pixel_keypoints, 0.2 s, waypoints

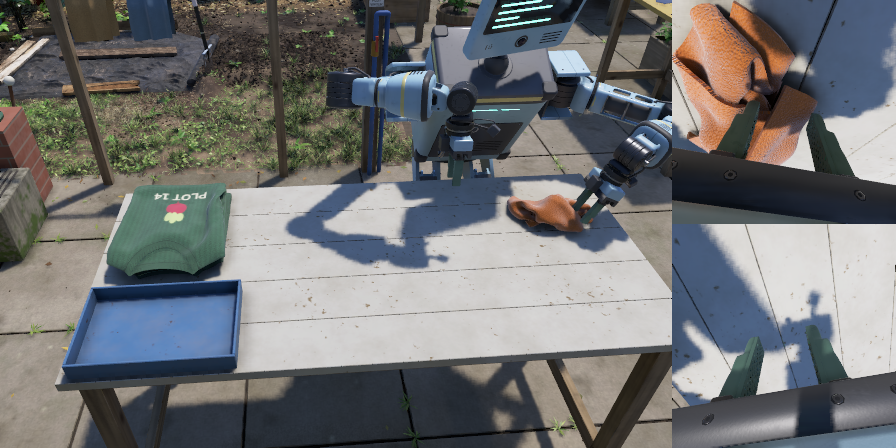R 307 -122 1433, 0 87 48, 4 48 -87, 44. L 693 -31 1558, -41 74 54, 8 62 -78, 49. Base. Camera 1798, 0 -78 -63

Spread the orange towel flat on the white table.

R621363501613421500619436500 L772435503746494501736473501 B500500500
